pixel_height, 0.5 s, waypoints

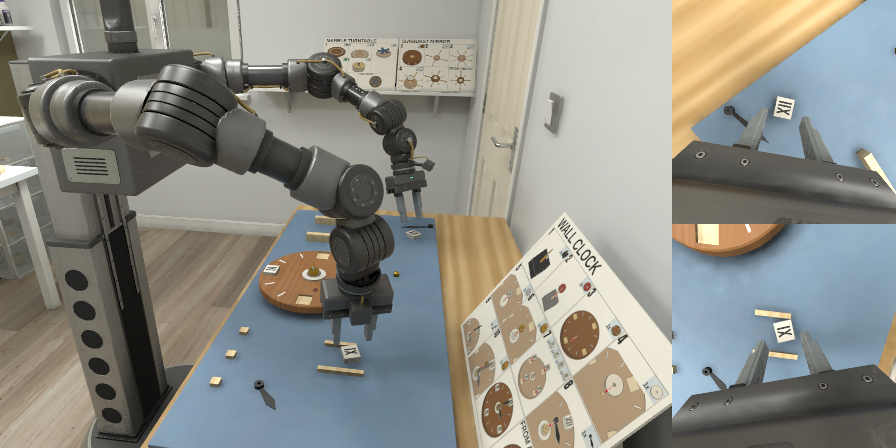R 30 494 646, -4 97 24, 98 0 18, 46. L 215 494 1184, 18 94 -29, -84 0 -54, 46. Camera 566, 0 40 92, 100 0 0

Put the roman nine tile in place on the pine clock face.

R350348031499499501500 L410215071
